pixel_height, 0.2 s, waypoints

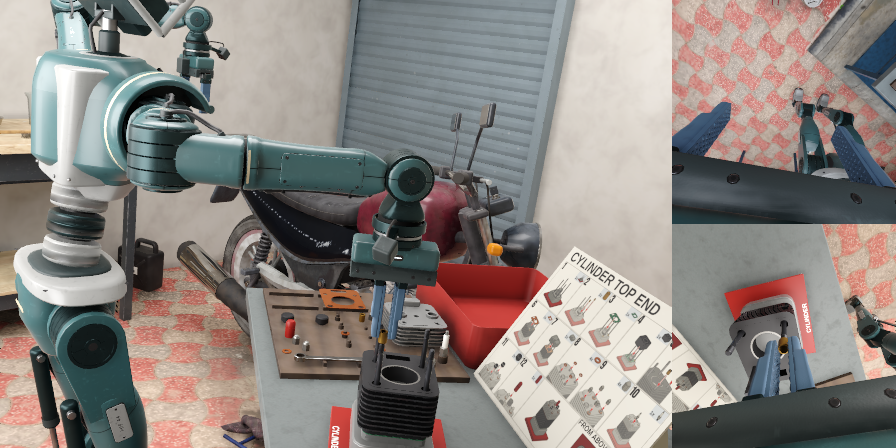R 108 374 892, 0 100 0, -100 0 4, 11. L -335 220 1822, 0 100 0, 57 0 -82, 110. Base. Camera 592, 3 26 97, 99 -12 0

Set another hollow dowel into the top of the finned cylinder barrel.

R383330213500500500489 L193104372 B500500500
